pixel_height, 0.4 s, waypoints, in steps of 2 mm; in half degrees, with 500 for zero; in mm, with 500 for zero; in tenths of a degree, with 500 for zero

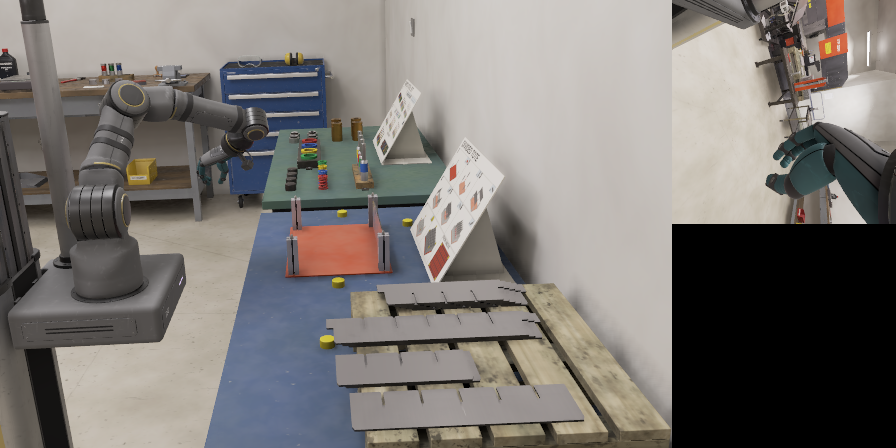R -328 459 1741, -9 86 51, -100 -10 -1, 18, tips 12 25 104, 20 55 105, 6 55 105. Base. Camera 1444, -1 32 95, 100 3 0

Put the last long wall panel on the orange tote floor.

R214179493500500500501t500500500i500500500m500499500 B500475500
